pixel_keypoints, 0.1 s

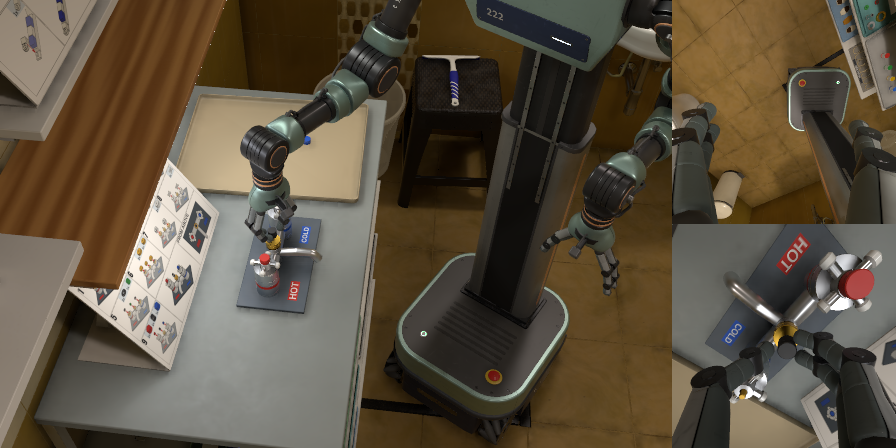R -133 11 1677, 1 65 76, -80 45 -38, 19, tips 0 -18 146, 12 17 147, -12 18 147. L 486 84 1598, 0 64 77, -75 -51 42, 126, tips 0 75 145, 12 -74 147, -12 -74 147. Base. Camera 2244, -1 -65 -76

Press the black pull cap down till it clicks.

R433446498445498499428512497t500500500i500500500m500500500 L754505500 B500500500
